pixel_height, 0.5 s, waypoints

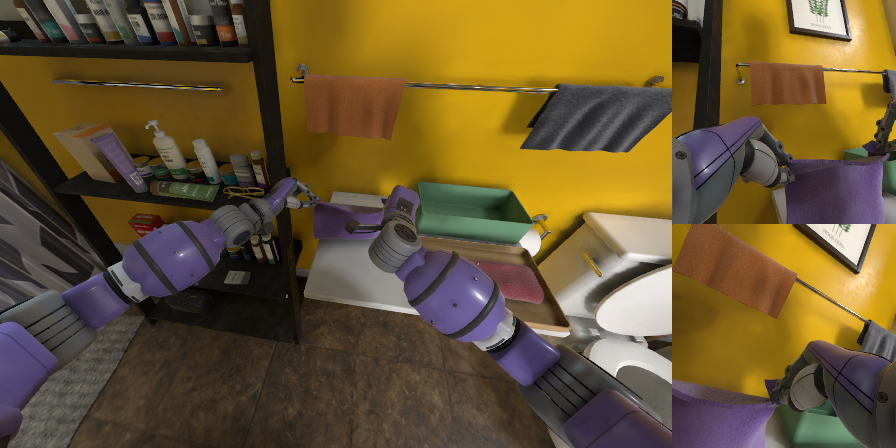R 143 381 448, 5 76 65, 45 -60 66, 0, tips 14 48 122, 24 44 124, 6 62 125, -10 43 56. L -62 383 481, 69 62 39, -12 62 -77, 0, tips 16 -39 126, 27 -48 125, 5 -48 125, -10 -43 55. Base. Head 9 45. Camera 535, 0 70 71, 100 0 0

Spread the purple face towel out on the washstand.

R387230108500500499500t503513494i497495498m500492496r500499501 L310222105507500499500t501475490i494511495m500508495r500500500 B500500500 E501500
